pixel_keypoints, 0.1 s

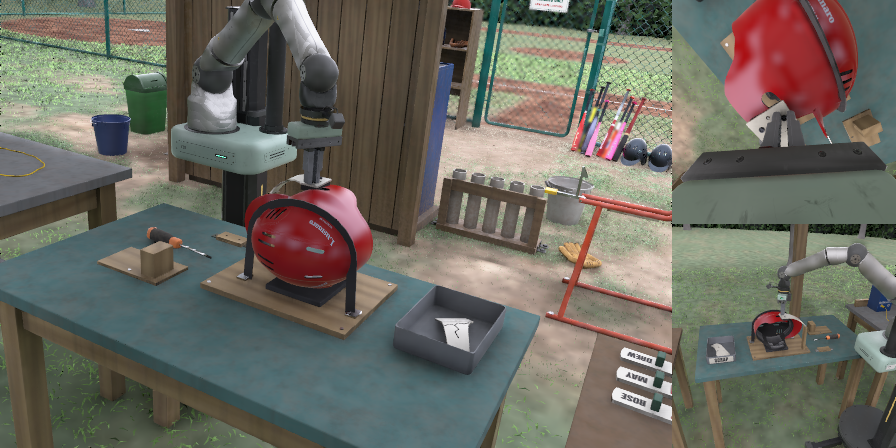R -53 -101 1348, -8 93 36, -82 14 -56, 8. Base. Camera 656, 8 -93 -37

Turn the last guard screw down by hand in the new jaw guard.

R479348499480427504471432495 B500500500
